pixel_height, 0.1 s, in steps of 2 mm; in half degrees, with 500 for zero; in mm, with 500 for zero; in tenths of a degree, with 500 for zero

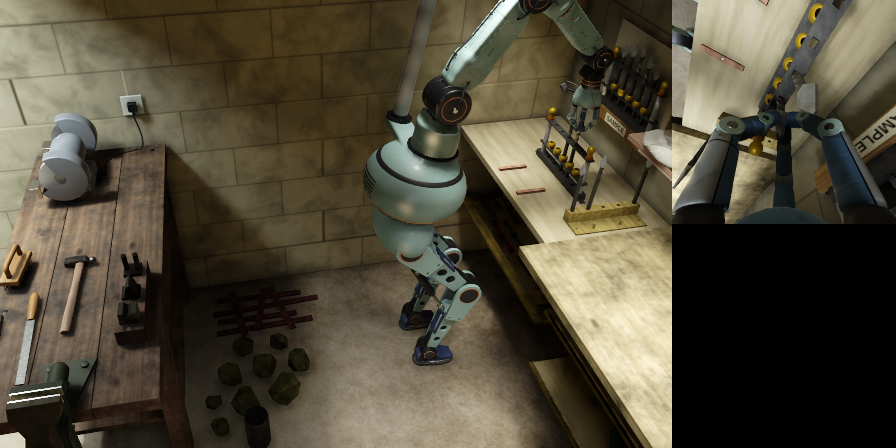R 818 1038 1841, 5 100 1, 98 -5 19, 4, tips 0 -13 146, 7 4 145, -8 4 145. Base. Camera 1963, 0 62 79, 100 0 0

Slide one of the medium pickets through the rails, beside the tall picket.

R580126462500500500496t500520489i491490493m508491494 B500500500
